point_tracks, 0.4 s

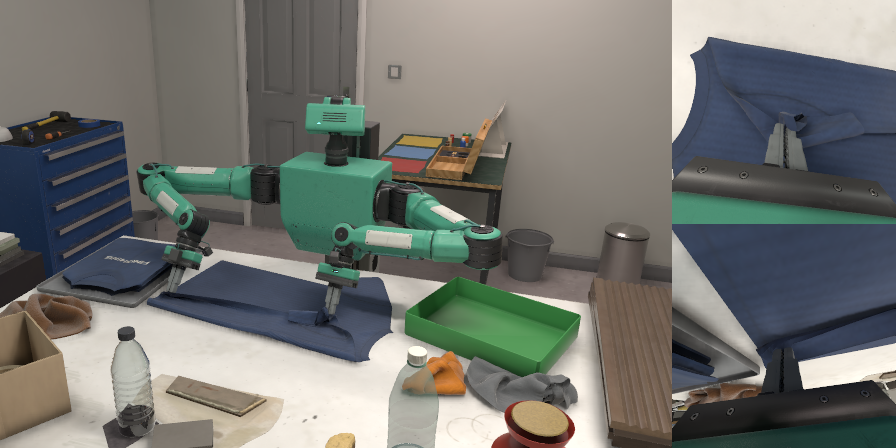R -491 193 1874, -28 94 -19, 89 18 -43, 2. L -16 236 1731, -22 97 -6, -89 -18 41, 3. Base. Camera 1687, 2 -94 -35
0: (183.8, 249.4, 1.897)
1: (168.1, 286.7, 1.879)
2: (173.8, 288.4, 1.869)
10: (338.8, 266.1, 1.739)
11: (325.4, 307.5, 1.736)
12: (332.9, 309.5, 1.726)
base: (0.000, 0.000, 0.000)

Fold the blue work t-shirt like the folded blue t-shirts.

0: (185.7, 252.3, 1.907)
1: (169.3, 289.2, 1.885)
2: (174.7, 290.7, 1.876)
10: (339.5, 272.9, 1.754)
11: (326.5, 314.1, 1.749)
12: (333.0, 315.8, 1.741)
